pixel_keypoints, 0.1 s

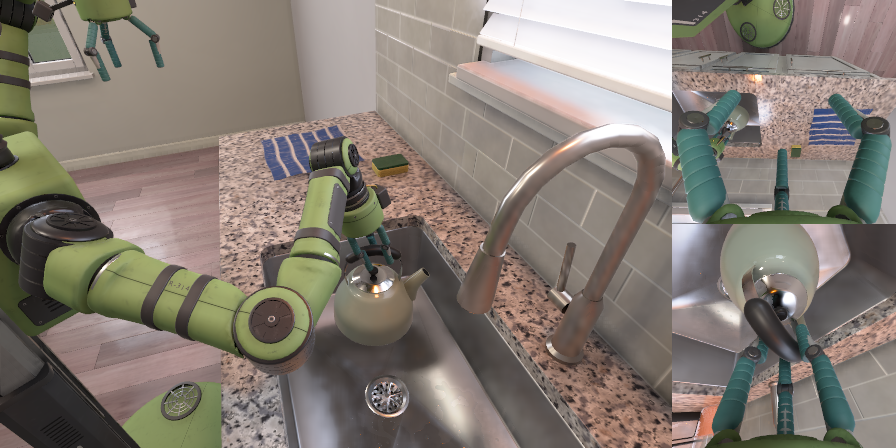R 81 65 717, 37 73 57, -6 -60 80, 33. L -393 -290 700, 7 79 61, -70 -39 60, 102. Camera 768, -7 -79 -61

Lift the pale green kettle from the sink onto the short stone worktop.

R516431441540519451536497443 L264163500282265500305279500
